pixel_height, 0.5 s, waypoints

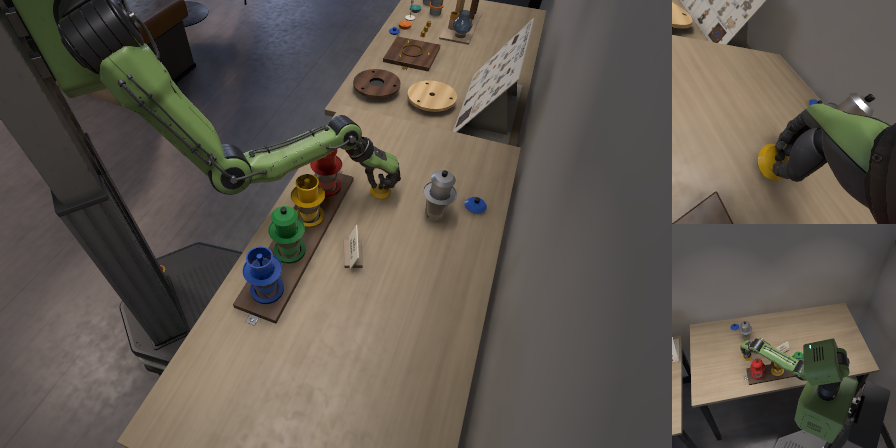R 121 862 858, 0 100 0, 100 0 8, 17, tips 15 30 125, 24 62 125, 6 62 126, -10 41 66. Base. Camera 900, 0 77 64, 100 0 0

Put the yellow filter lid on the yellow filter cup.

R380183035500500500483t500507500i499494500m500493499r500500500
